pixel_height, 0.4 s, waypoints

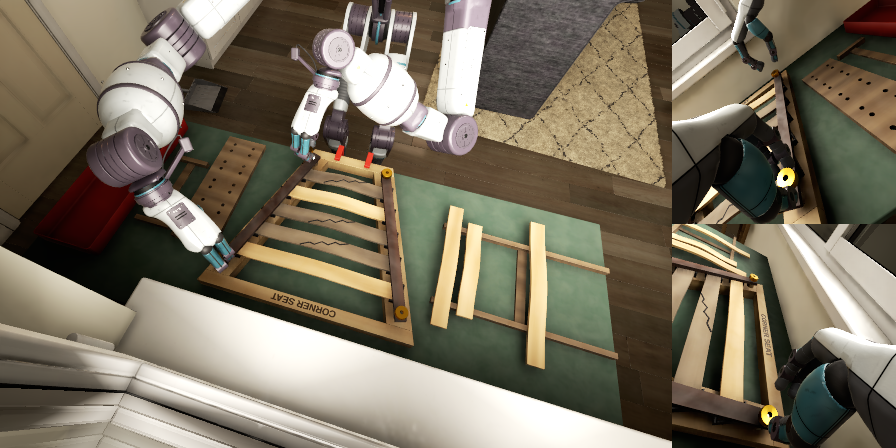R -245 664 293, 0 100 -1, 69 0 -72, 34, tips 21 31 153, 34 86 155, 9 85 154. L -51 687 612, 1 100 0, 37 0 93, 20, tips 22 -38 152, 34 -80 154, 9 -76 154. Base. Camera 789, 3 88 48, 100 -3 0

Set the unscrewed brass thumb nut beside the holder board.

R213249125500500500501t500500500i501500500m500500500 L281149101500514500485t502478493i498511497m499512495 B500500500
